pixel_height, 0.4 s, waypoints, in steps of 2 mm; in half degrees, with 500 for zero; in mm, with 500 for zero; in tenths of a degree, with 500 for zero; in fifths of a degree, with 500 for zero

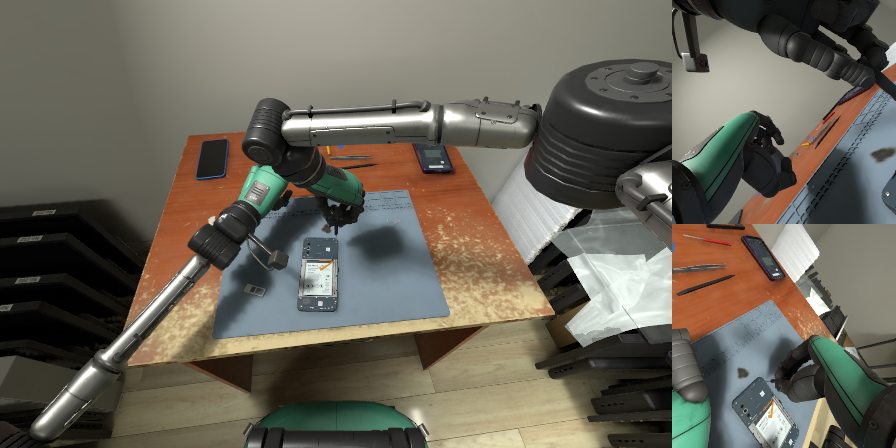R -1 412 324, -5 99 -12, 94 9 33, 0, tips 13 38 125, 21 48 122, 4 54 123, -9 33 67, -19 34 62. L -93 433 434, 26 63 73, -38 76 -52, 10, tips 17 -29 107, 18 -65 108, 6 -43 74, -10 -40 66, -21 -40 60. Base. Head 0 44. Camera 1257, 0 80 60, 100 0 0

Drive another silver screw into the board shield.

R335217423499501500501t498508497i500499500m501495498r500500500l501500500 L292183412500500500499t500500500i500501500m500500500r500500499l500500500 B500500500 E500500
